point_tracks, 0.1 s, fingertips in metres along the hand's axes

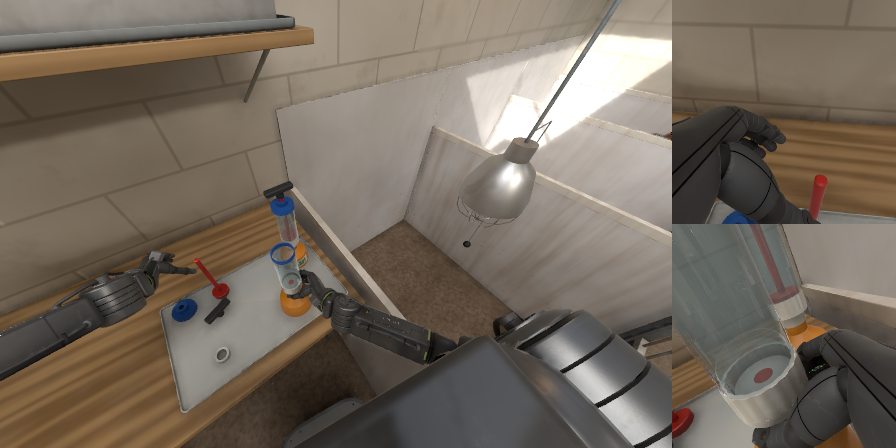R -132 188 679, -90 25 37, 7 -74 67, 47, tips 13 9 104, 17 69 105, 4 69 105, -10 70 102, -23 71 91. L -406 105 585, 31 12 94, 88 35 -33, 76, tips 12 5 105, 17 -83 105, 3 -84 106, -10 -84 102, -23 -82 89. Base. Camera 1570, 0 -69 -73
0: (326.3, 278.8, 0.634)
1: (289.1, 295.5, 0.656)
2: (293.6, 275.0, 0.701)
3 thumb: (0.013, 0.009, 0.104)
4 index: (0.017, 0.069, 0.105)
5 middle: (0.004, 0.069, 0.105)
6 ring: (-0.010, 0.070, 0.102)
7 little: (-0.023, 0.071, 0.091)
10: (124.2, 266.1, 0.471)
11: (191.6, 270.8, 0.569)
12: (167.9, 255.8, 0.601)
13 thumb: (0.012, 0.005, 0.105)
14 index: (0.017, -0.083, 0.105)
15 middle: (0.003, -0.084, 0.106)
16 ring: (-0.010, -0.084, 0.102)
17 little: (-0.023, -0.082, 0.089)
base: (0.000, 0.000, 0.000)

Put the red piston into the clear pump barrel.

0: (326.4, 278.8, 0.634)
1: (289.1, 295.4, 0.656)
2: (293.6, 275.2, 0.701)
3 thumb: (0.012, 0.010, 0.104)
10: (125.2, 266.2, 0.473)
11: (192.0, 270.6, 0.570)
12: (168.8, 256.0, 0.602)
13 thumb: (0.012, 0.003, 0.105)
14 index: (0.017, -0.081, 0.105)
15 middle: (0.003, -0.083, 0.105)
16 ring: (-0.010, -0.082, 0.102)
17 little: (-0.023, -0.081, 0.090)
